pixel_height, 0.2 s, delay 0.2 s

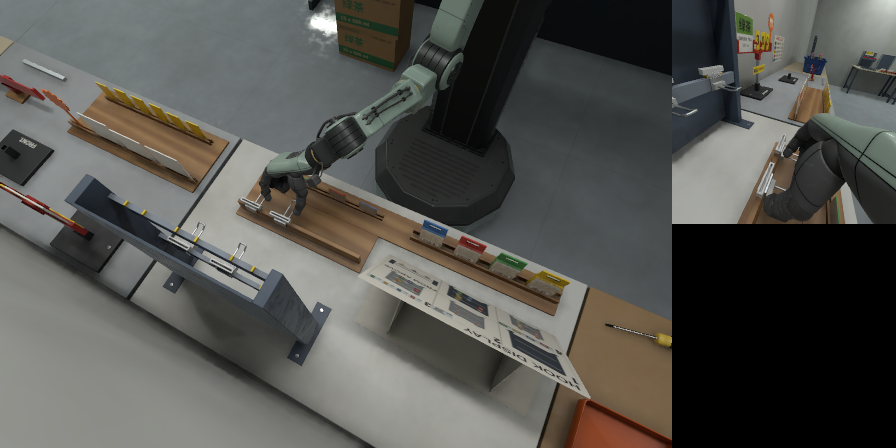R -209 899 454, -23 90 -38, -88 -2 48, 43, tips 19 14 149, 19 99 150, 8 53 90, -13 48 80. Base. Camera 997, -8 91 40, 100 8 0

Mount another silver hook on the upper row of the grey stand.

R280210080500500500503t500498500i500502500m500500500r500500499 B500500500
